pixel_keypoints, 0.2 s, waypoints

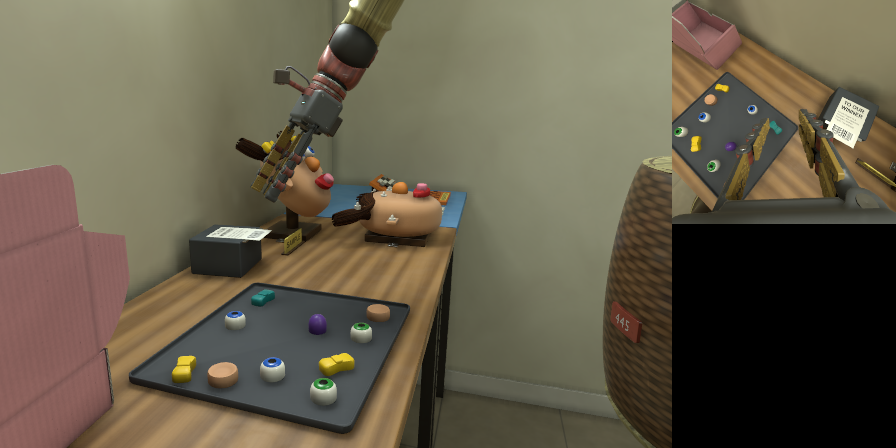R -112 -65 851, -51 86 3, -36 -25 90, 48. Camera 360, 0 -97 -26

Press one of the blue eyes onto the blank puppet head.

R461391464427488452415474453
